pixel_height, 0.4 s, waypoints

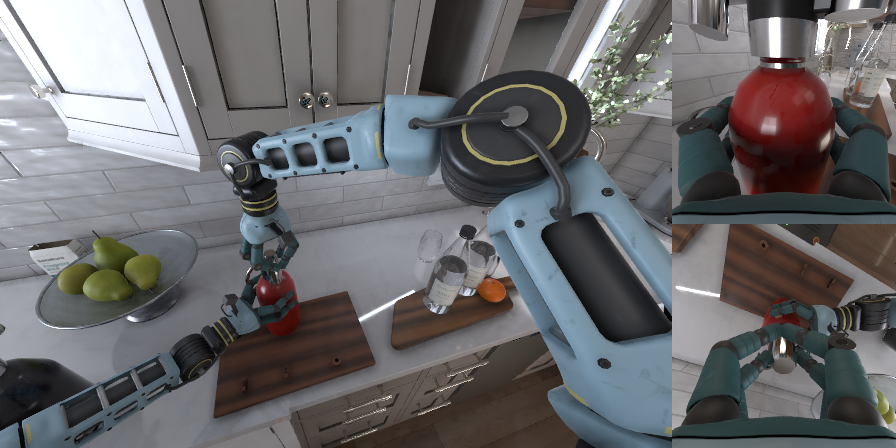R -128 341 327, 0 100 0, -77 0 -64, 0, tips 18 -9 126, 19 4 124, -19 19 130, -19 -20 130. L -157 500 379, 64 0 77, 77 0 -64, 88, tips 19 50 132, 19 -55 131, -19 -58 131, -19 53 132. Base. Camera 663, 0 60 80, 100 0 0

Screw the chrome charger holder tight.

R271262322500537500507t500493503i500509503m500490497r500510497 L277288163500500500485t500469499i502546495m502543499r502460497 B500500500
